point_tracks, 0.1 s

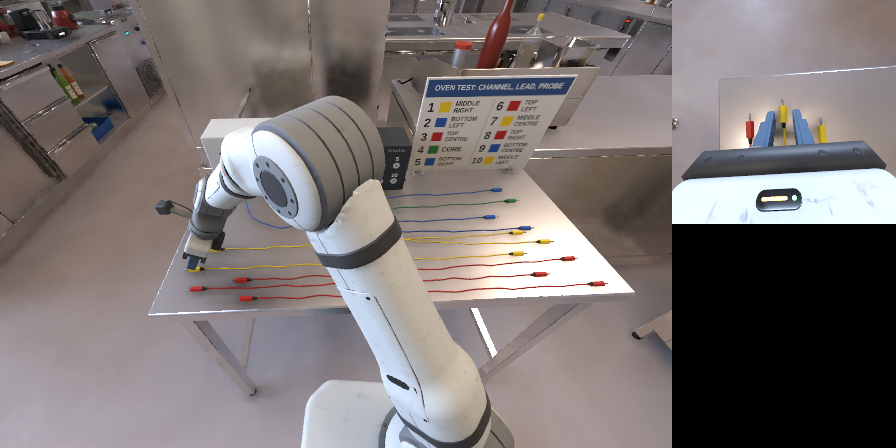R -351 88 678, -50 63 59, -7 -71 70, 24. Base. Head 3 46. Camera 591, 0 -70 -72
0: (203.8, 228.5, 0.607)
1: (190.4, 265.9, 0.663)
2: (195.7, 251.5, 0.694)
base: (0.000, 0.000, 0.000)
head: (0.053, 0.798)

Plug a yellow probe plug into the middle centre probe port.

0: (203.7, 234.1, 0.617)
1: (190.5, 270.1, 0.674)
2: (196.0, 255.7, 0.705)
